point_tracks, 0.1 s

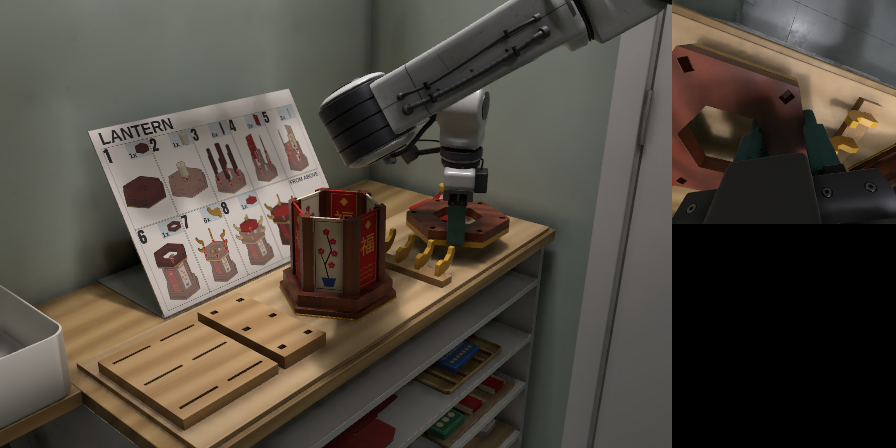R 208 14 1203, 0 93 38, -20 37 -91, 40. Base. Camera 527, -1 -93 -38
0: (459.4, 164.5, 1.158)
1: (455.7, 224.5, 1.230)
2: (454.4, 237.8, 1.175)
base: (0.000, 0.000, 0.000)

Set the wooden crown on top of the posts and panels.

0: (457.0, 138.7, 1.132)
1: (452.6, 205.3, 1.187)
2: (452.8, 209.7, 1.168)
